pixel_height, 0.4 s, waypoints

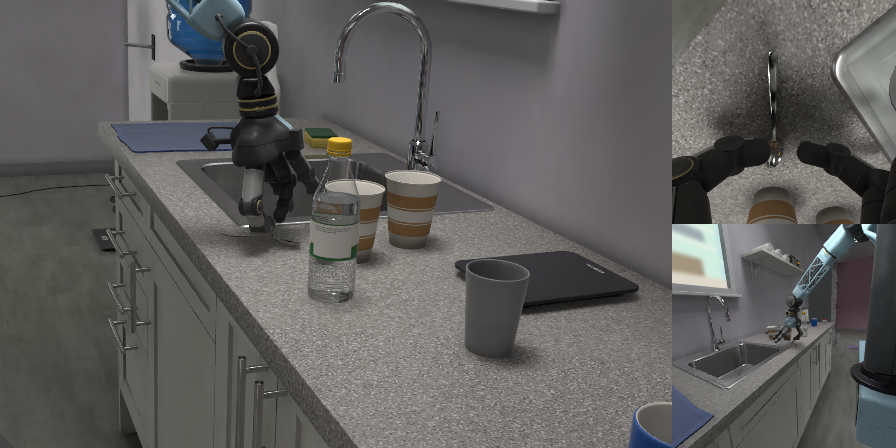R -74 406 1300, 17 99 2, 34 -8 94, 24, tips 0 -25 158, 30 122 160, 0 23 160, -30 123 159. Camera 606, 2 29 96, 100 -6 0

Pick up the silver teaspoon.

R268238176499499500499t500500499i500503497m500500500r500502498
